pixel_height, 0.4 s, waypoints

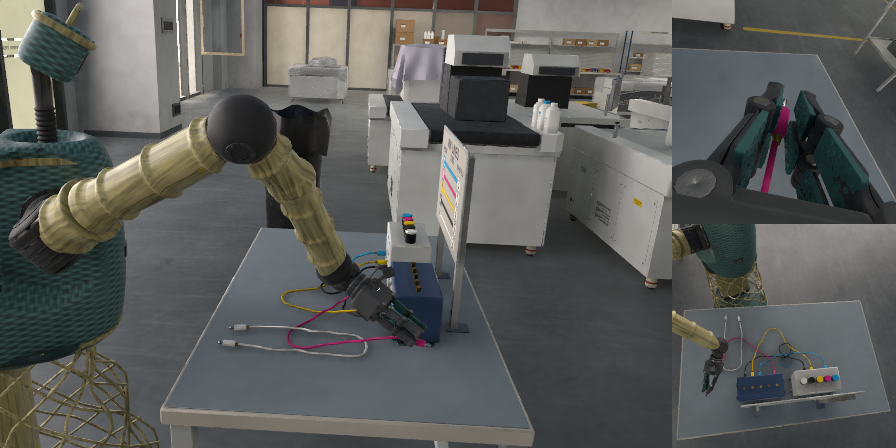R 194 619 1181, 78 49 -39, -45 0 -90, 14. Base. Camera 726, 1 30 95, 100 -3 0

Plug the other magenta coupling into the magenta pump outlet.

R394272190496485492486 B500500500
